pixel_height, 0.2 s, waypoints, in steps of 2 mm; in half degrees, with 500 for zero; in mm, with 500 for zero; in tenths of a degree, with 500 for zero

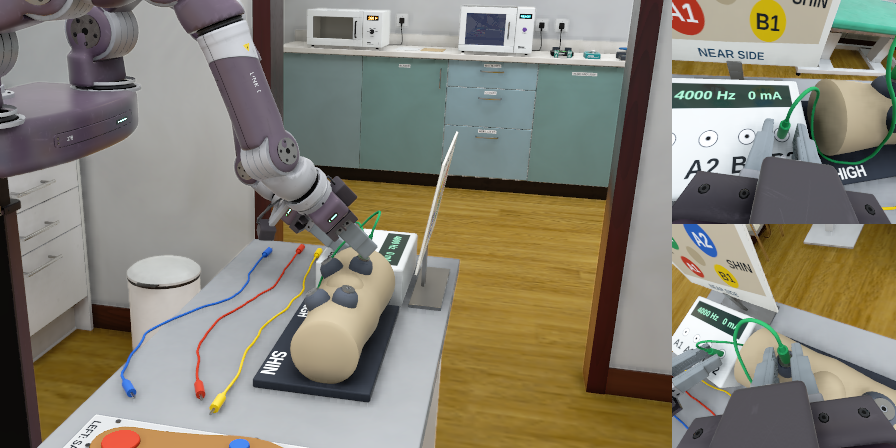R 49 387 1102, 61 70 38, 38 16 -91, 19. L 27 448 1272, 75 54 -38, -44 -1 -90, 26. Base. Camera 1323, 1 31 95, 100 -2 0

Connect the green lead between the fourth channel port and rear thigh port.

R361242469500500500512 L344242438500500500506 B500500500
